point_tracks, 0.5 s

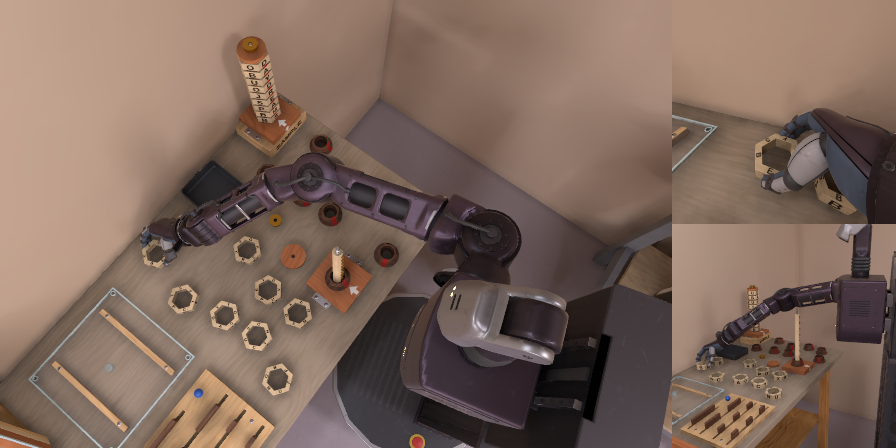R -405 63 1088, -39 66 64, -74 -64 21, 53, tips 13 6 105, 20 72 106, 5 72 105, -8 34 52, -18 33 47. Base. Camera 1083, 0 -32 -95
0: (164.4, 215.4, 1.011)
1: (166.7, 261.6, 1.080)
2: (145.5, 240.5, 1.096)
3: (0.013, 0.006, 0.105)
4: (0.020, 0.072, 0.106)
5: (0.005, 0.072, 0.105)
6: (-0.008, 0.034, 0.052)
7: (-0.018, 0.033, 0.047)
base: (0.000, 0.000, 0.000)

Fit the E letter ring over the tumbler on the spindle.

0: (172.2, 217.9, 0.913)
1: (174.6, 267.1, 0.984)
2: (154.0, 250.1, 0.995)
3: (0.013, 0.020, 0.104)
4: (0.019, 0.065, 0.105)
5: (0.005, 0.063, 0.104)
6: (-0.008, 0.034, 0.049)
7: (-0.018, 0.034, 0.044)
